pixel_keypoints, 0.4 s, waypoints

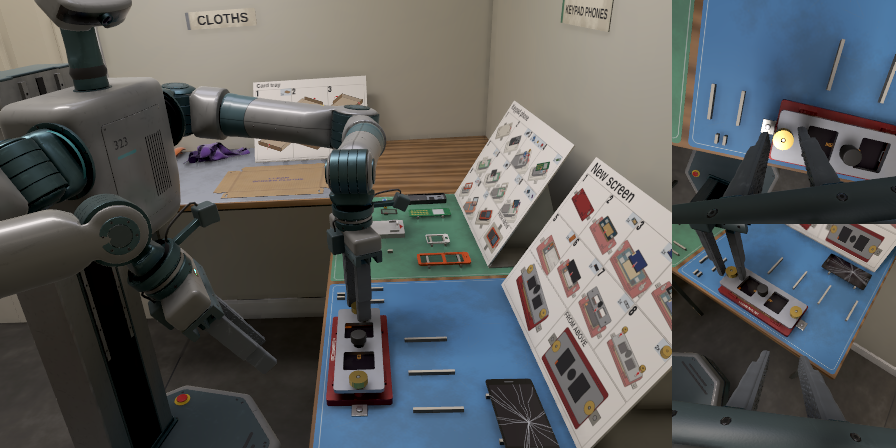R -105 173 707, 54 65 53, 41 35 -84, 42. L 41 150 946, 7 91 42, 33 37 -87, 40. Camera 576, -7 -91 -42

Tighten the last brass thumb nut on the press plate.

R362613500 L518534499529627514515616486
